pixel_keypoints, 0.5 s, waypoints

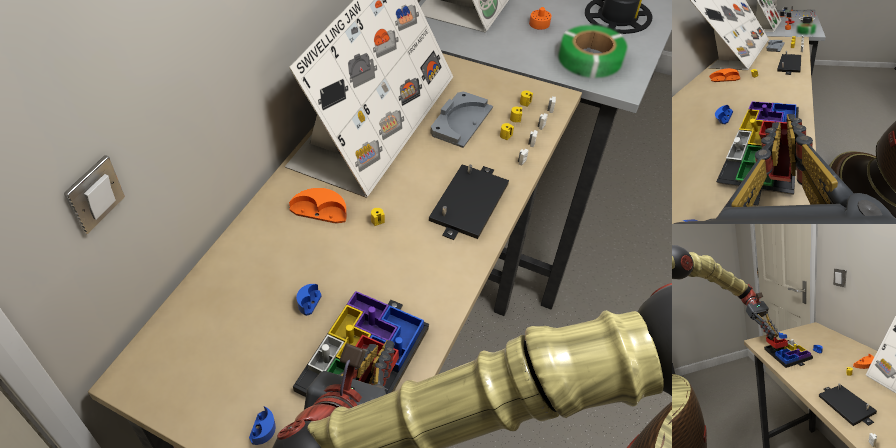R 61 195 1034, 33 -24 91, 93 23 -28, 10. Base. Camera 1014, -5 -65 -75

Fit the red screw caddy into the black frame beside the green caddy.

R516756505535697503547703506 B500500500
